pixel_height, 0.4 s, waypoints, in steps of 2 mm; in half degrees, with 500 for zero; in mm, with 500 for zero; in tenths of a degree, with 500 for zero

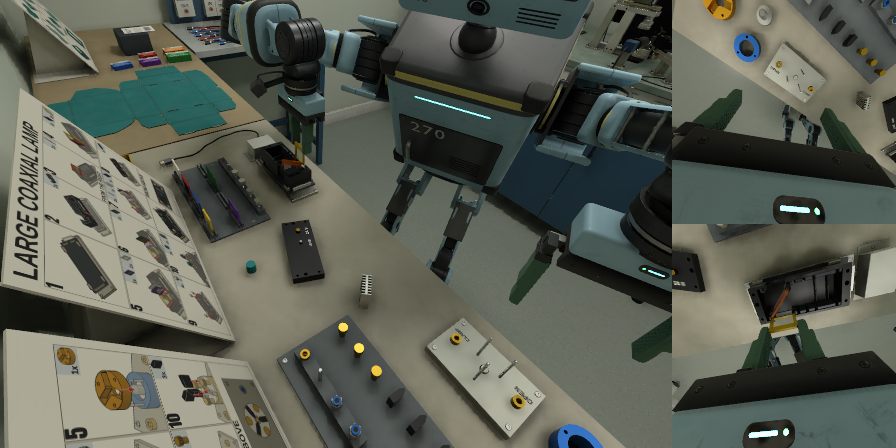R -56 391 651, -1 100 0, -58 -1 82, 38. L 274 300 177, 0 100 0, -85 0 52, 110. Base. Camera 1349, 4 70 71, 100 -6 0

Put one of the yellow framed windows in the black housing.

R301144477500500499462 L577317524 B500500500
